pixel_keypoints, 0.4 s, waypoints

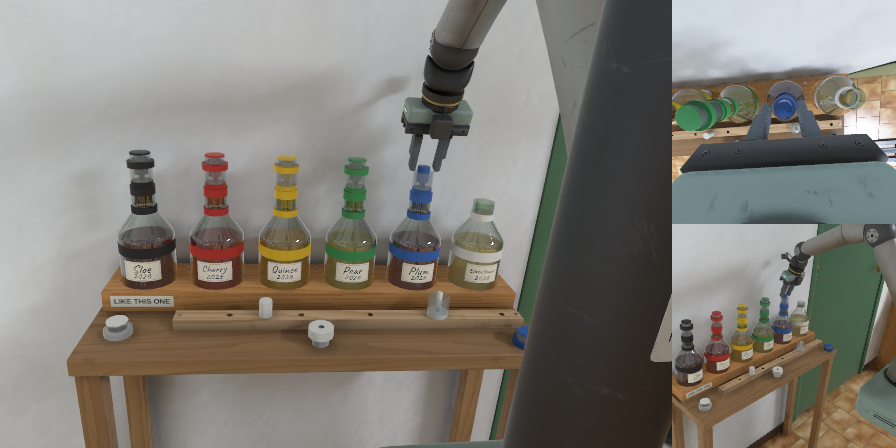R 166 -113 915, -9 76 65, 99 2 12, 35. Base. Camera 1228, 6 -93 -35

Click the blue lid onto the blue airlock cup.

R608313471 B500500500
